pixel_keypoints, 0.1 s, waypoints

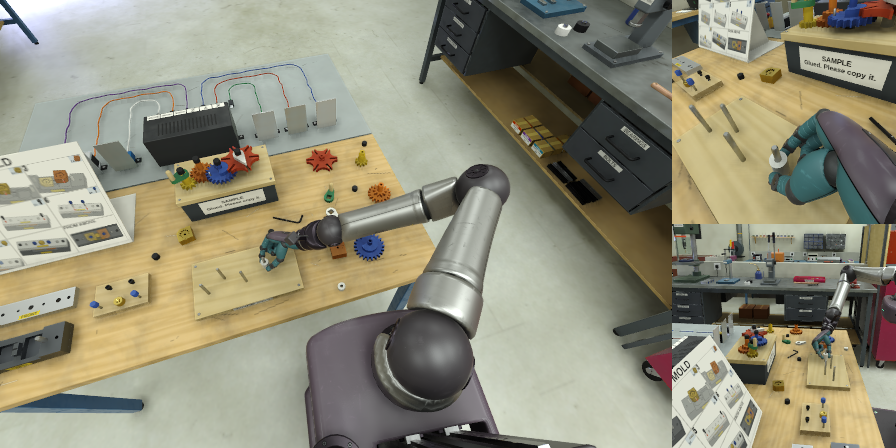R -200 112 862, -51 79 35, -68 -61 41, 8, tips 15 30 124, 15 63 125, 7 44 65, -10 42 57, -21 41 52. Base. Camera 835, 0 -53 -85

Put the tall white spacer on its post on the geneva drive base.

R449511509431562510428555505t501506499i501494499m500500500r500500500l500501499 B500501500
